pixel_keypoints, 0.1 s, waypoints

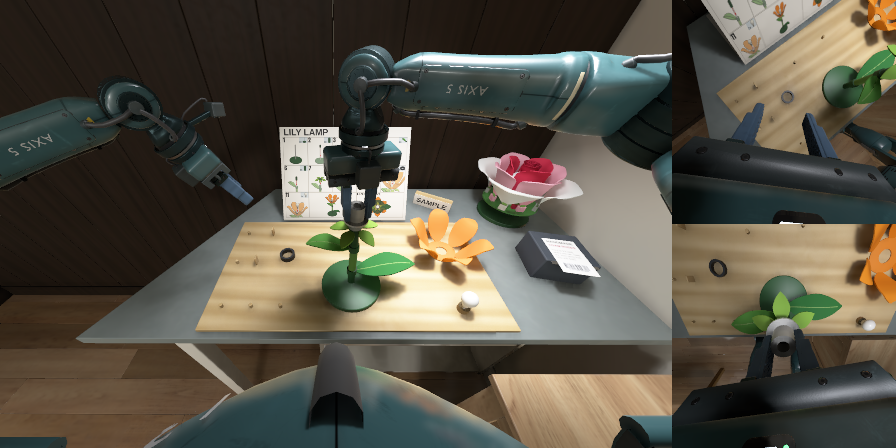R 39 -22 413, 0 74 67, 98 -14 15, 29. L -205 -69 476, 37 46 81, 63 51 -58, 55. Base. Head 0 42. Camera 513, 0 -74 -67

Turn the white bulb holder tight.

R523387500509475530529486473 L353389499 B500500500 E502497
